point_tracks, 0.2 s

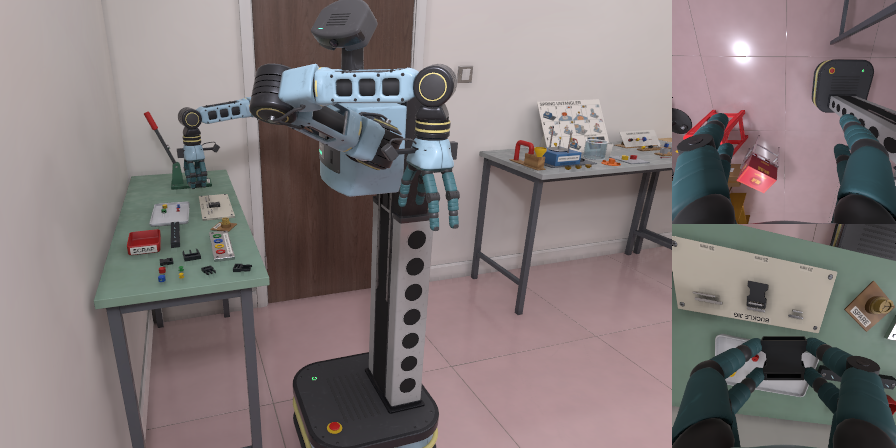R -486 -145 1700, 0 94 35, 47 31 -82, 42, tips 19 -29 131, 19 29 131, -19 29 131, -19 -29 131. L 166 -26 894, 0 93 36, -29 -34 89, 112, tips 19 66 131, 19 -66 131, -19 -66 131, -19 66 131. Base. Camera 590, 0 -93 -36
0: (191.9, 147.0, 1.658)
1: (193.3, 179.1, 1.725)
2: (197.5, 183.3, 1.675)
3: (0.019, -0.029, 0.131)
4: (0.019, 0.029, 0.131)
5: (-0.019, 0.029, 0.131)
6: (-0.019, -0.029, 0.131)
10: (430.3, 143.9, 0.851)
11: (410.1, 198.3, 0.953)
12: (443.4, 221.1, 0.835)
13: (0.019, 0.066, 0.131)
14: (0.019, -0.066, 0.131)
15: (-0.019, -0.066, 0.131)
16: (-0.019, 0.066, 0.131)
base: (0.000, 0.000, 0.000)

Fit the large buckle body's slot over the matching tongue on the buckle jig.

0: (200.6, 148.2, 1.738)
1: (202.9, 179.1, 1.801)
2: (204.9, 182.4, 1.761)
3: (0.019, -0.023, 0.130)
4: (0.019, 0.019, 0.129)
5: (-0.019, 0.019, 0.129)
6: (-0.019, -0.019, 0.129)
10: (430.3, 143.8, 0.851)
11: (410.1, 198.2, 0.953)
12: (443.4, 221.0, 0.835)
